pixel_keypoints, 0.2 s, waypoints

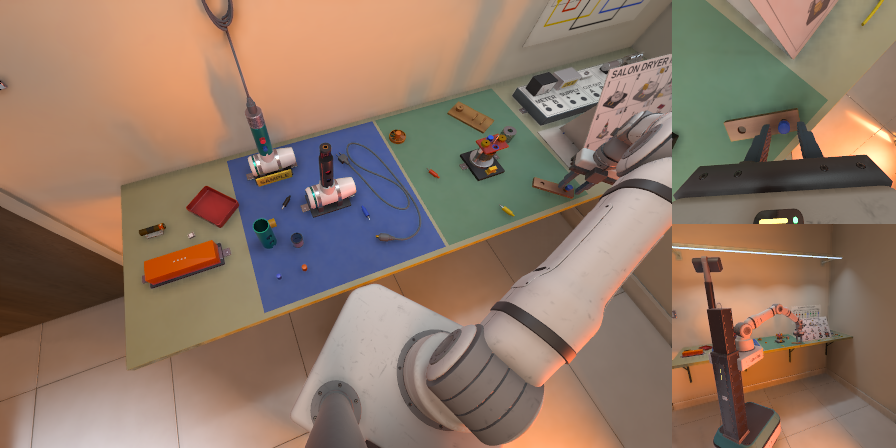R 700 -111 847, 0 45 89, 88 42 -21, 37. Base. Head 28 63. Camera 739, 0 -45 -89

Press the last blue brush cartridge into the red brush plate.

R766404499729442495736445504 B500500500
